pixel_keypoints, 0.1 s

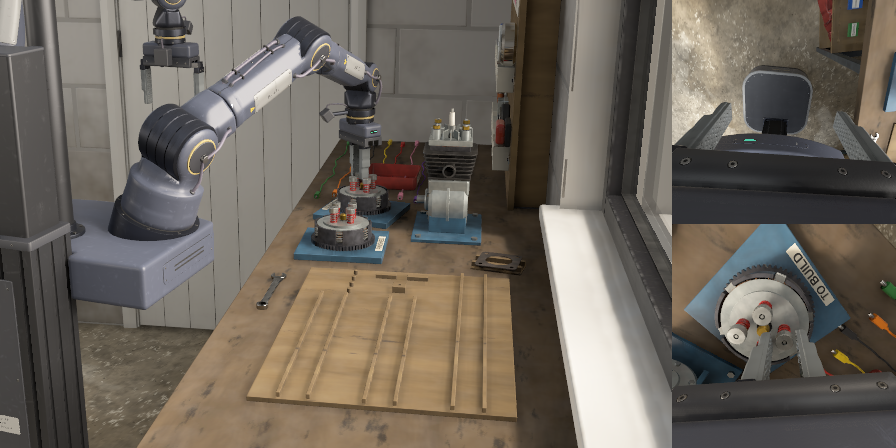R 55 -121 2197, 0 95 31, -53 -26 81, 25. L -348 -266 2014, 0 95 31, 94 11 -31, 110. Base. Camera 668, 0 -95 -31

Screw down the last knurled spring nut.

R523346500525423505520420495 L335229500365316500311311500 B500500500
